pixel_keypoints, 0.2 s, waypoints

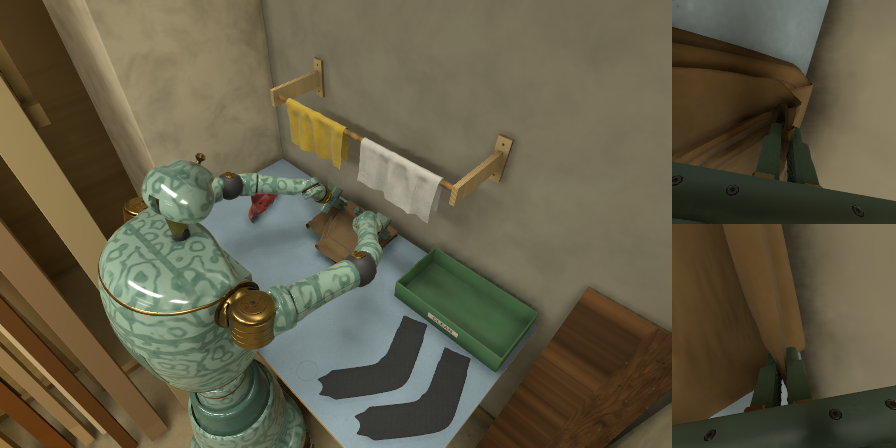R 182 31 1511, 39 14 91, 53 -85 -9, 8. L 28 -74 1624, 58 27 77, 52 -85 -10, 9. Base. Camera 1158, -2 -71 -70

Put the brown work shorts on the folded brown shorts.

R538506504547514503549509504 L489457504508469504505474504
